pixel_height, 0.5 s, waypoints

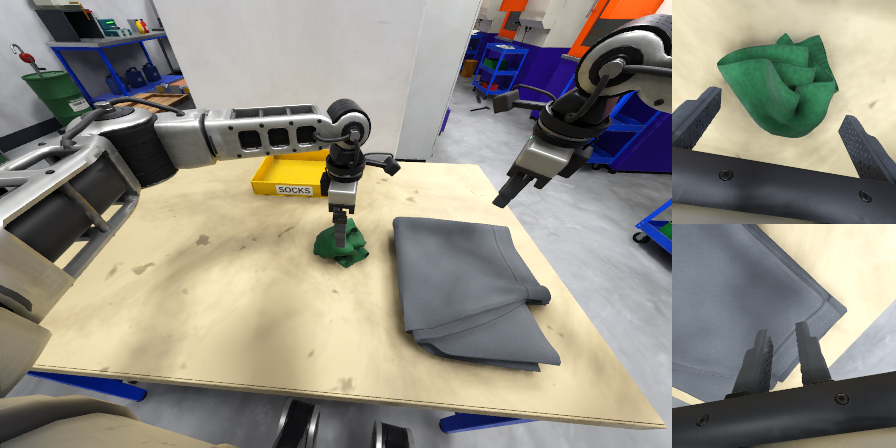R 304 247 322, 2 98 18, 66 -15 74, 23. L 17 344 355, 0 100 0, -14 0 -99, 110. Base. Head 11 45. Camera 428, 0 70 71, 100 0 0

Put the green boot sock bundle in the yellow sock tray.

R504194181 L341239021500485500500 B500500500
